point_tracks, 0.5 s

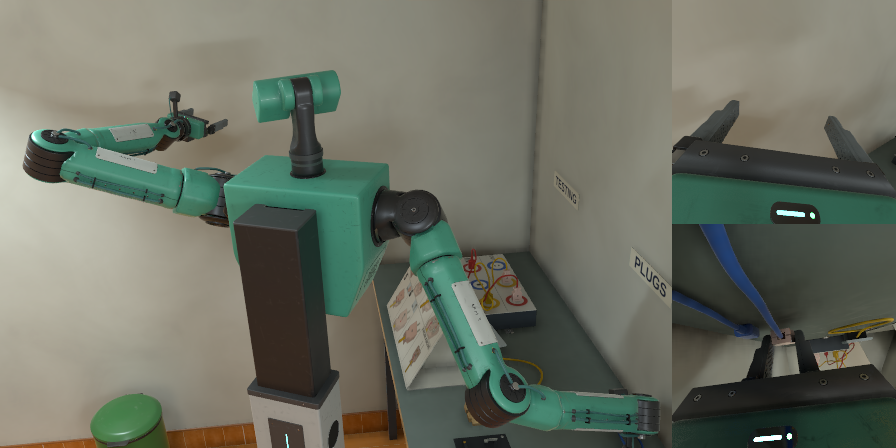R 655 440 1639, 2 17 98, -100 9 1, 27. L -382 -315 1996, 41 -35 84, 90 32 -31, 110. Base. Camera 1165, -7 -90 -42
0: (624.2, 409.2, 1.521)
1: (614.1, 403.4, 1.639)
2: (594.9, 405.1, 1.640)
10: (181.4, 125.9, 1.895)
11: (224.5, 122.7, 1.976)
12: (187.7, 110.9, 2.016)
base: (0.000, 0.000, 0.000)

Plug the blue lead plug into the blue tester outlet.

0: (600.0, 358.9, 1.578)
1: (586.2, 358.1, 1.696)
2: (579.6, 362.2, 1.694)
10: (180.9, 126.1, 1.895)
11: (224.0, 122.8, 1.976)
12: (187.2, 111.0, 2.017)
